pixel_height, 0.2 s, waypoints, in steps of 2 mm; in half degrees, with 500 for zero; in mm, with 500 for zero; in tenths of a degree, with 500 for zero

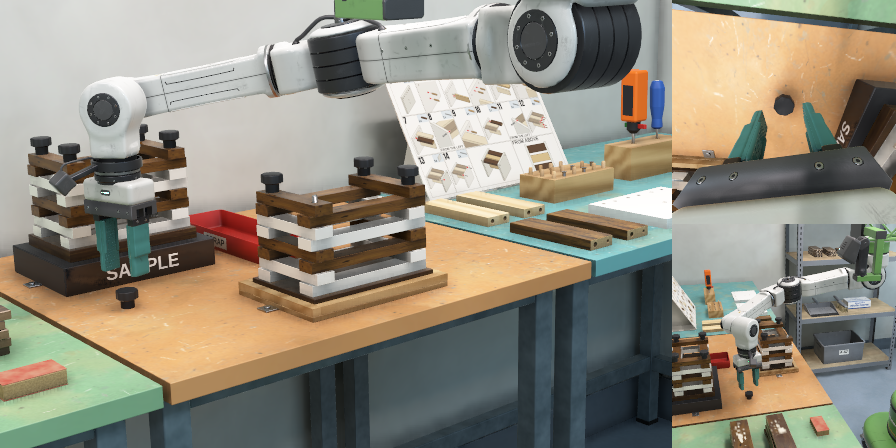R -311 415 1526, 0 100 0, -81 0 59, 49. Base. Camera 1280, -1 23 97, 100 3 0

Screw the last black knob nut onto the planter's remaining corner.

R124273425500502500500 B500500500
